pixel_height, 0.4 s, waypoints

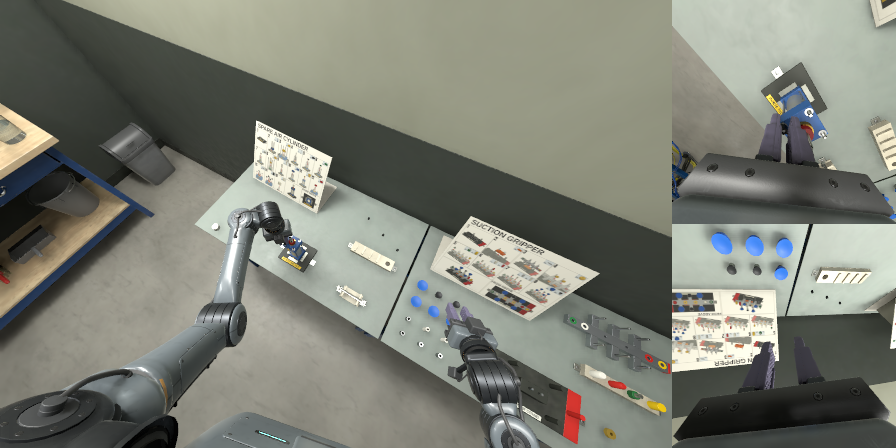R 342 678 56, 18 71 68, -97 1 26, 30. L -208 822 329, 0 100 -1, 97 0 26, 13. Base. Head 15 64. Camera 992, 0 90 44, 100 0 0

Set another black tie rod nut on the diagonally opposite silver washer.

R456310314 L281240170500424500500 B500500500 E500500
